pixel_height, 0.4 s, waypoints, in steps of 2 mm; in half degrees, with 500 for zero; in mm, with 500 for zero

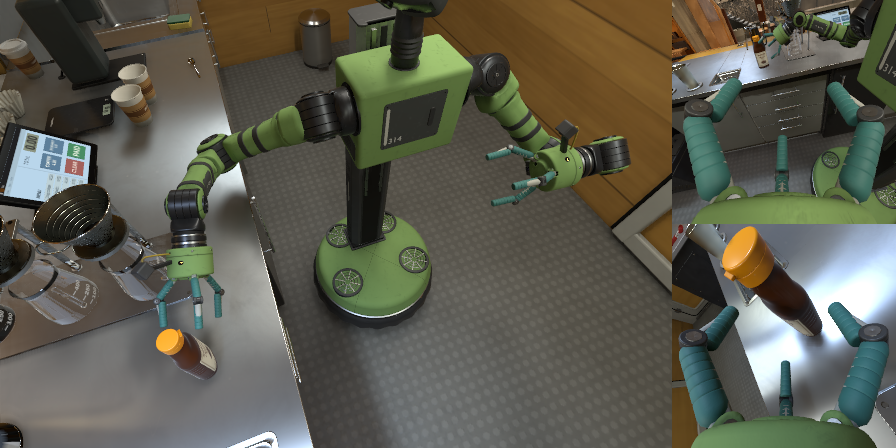R -296 633 203, 7 50 -87, -100 0 -8, 102. L 297 526 444, -98 8 -20, -22 -32 92, 99. Camera 1638, -3 83 56, 100 4 0

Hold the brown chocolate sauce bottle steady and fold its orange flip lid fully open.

R197357485484500499501 L445205550504496496420
